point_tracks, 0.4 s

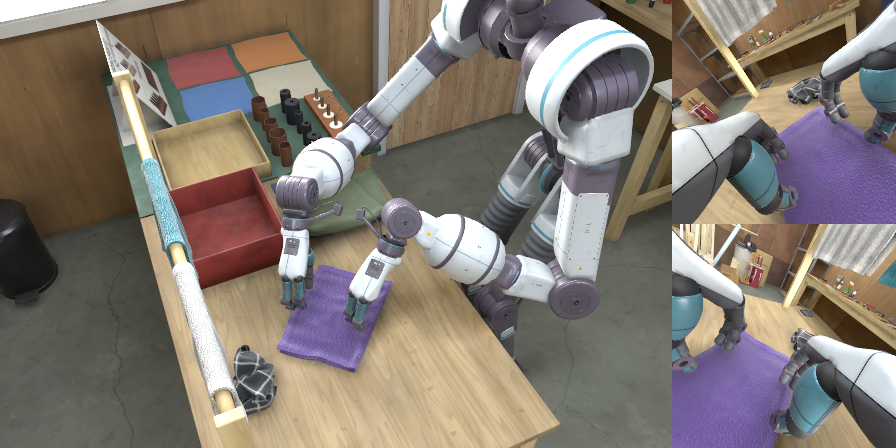R -79 171 1481, 12 75 65, -30 66 -69, 46, tips 21 25 153, 30 91 155, 6 91 154. L 62 204 1441, -6 69 72, 46 -62 64, 46, tips 21 -25 153, 30 -91 154, 6 -91 155. Base. Camera 1221, -4 -71 -71
0: (295.0, 257.5, 1.403)
1: (307.5, 282.3, 1.504)
2: (298.6, 301.8, 1.458)
3: (0.021, 0.025, 0.153)
4: (0.030, 0.091, 0.155)
5: (0.006, 0.091, 0.154)
10: (365.7, 276.6, 1.354)
11: (366.5, 298.2, 1.462)
12: (354.8, 317.7, 1.420)
13: (0.021, -0.025, 0.153)
14: (0.030, -0.091, 0.154)
15: (0.006, -0.091, 0.155)
base: (0.000, 0.000, 0.000)

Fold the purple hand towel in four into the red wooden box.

0: (297.2, 266.2, 1.418)
1: (309.1, 289.8, 1.520)
2: (300.8, 309.5, 1.475)
10: (366.6, 284.4, 1.371)
11: (367.2, 304.8, 1.479)
12: (356.1, 324.8, 1.437)
13: (0.021, -0.024, 0.153)
